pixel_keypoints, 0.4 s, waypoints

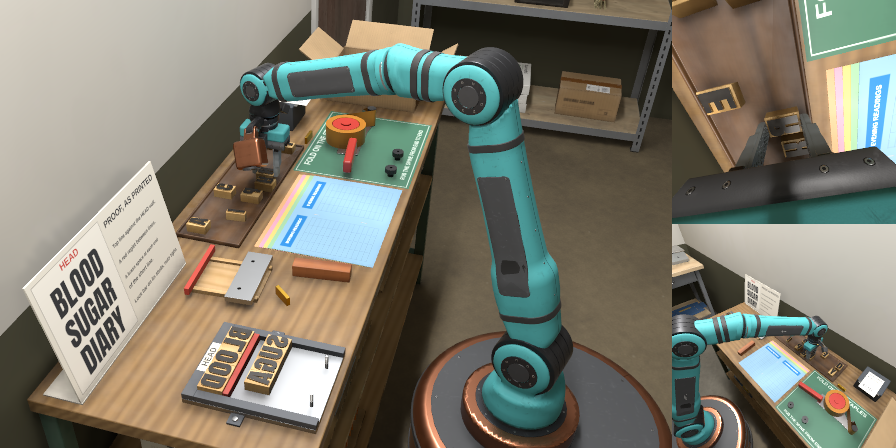R -172 -134 1785, -2 82 57, 96 17 -20, 44. Camera 942, 2 -82 -57

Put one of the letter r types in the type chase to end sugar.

R427332480419397480439402481
